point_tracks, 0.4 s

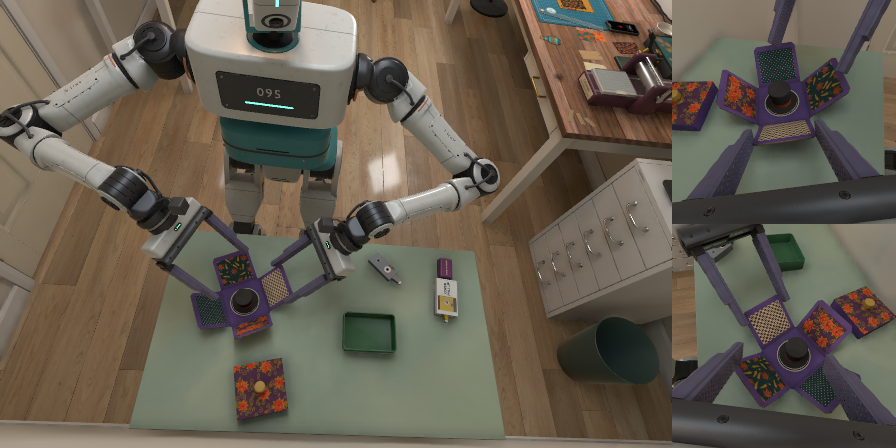R -234 99 794, 52 62 58, -40 78 -47, 109. L -118 128 841, -76 53 38, -38 -83 41, 82. Base. Camera 861, 11 -48 -87
0: (183.5, 235.8, 0.723)
1: (241.8, 244.9, 0.824)
2: (209.3, 295.6, 0.763)
10: (322.4, 252.9, 0.796)
11: (276.0, 259.7, 0.862)
12: (290.5, 299.9, 0.820)
base: (0.000, 0.000, 0.000)

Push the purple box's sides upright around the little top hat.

0: (170.9, 246.6, 0.721)
1: (231.4, 241.7, 0.826)
2: (213.8, 299.9, 0.758)
10: (322.4, 253.0, 0.796)
11: (276.2, 260.3, 0.861)
12: (290.3, 299.5, 0.821)
